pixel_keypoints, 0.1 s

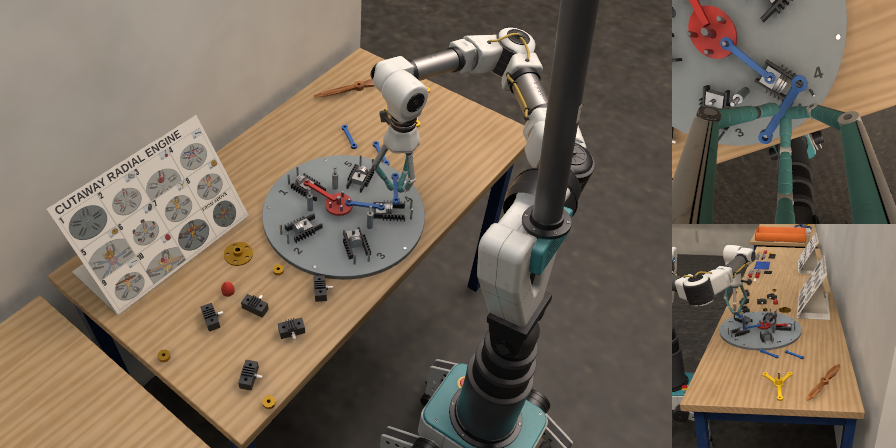R 154 -93 1693, 1 65 76, 100 1 -2, 6, tips 0 -13 199, 4 6 198, -5 6 197. Base. Camera 1346, -1 -65 -76

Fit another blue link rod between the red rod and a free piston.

R532402494526455493533453495t500513495i490491495m511492495 B500500500
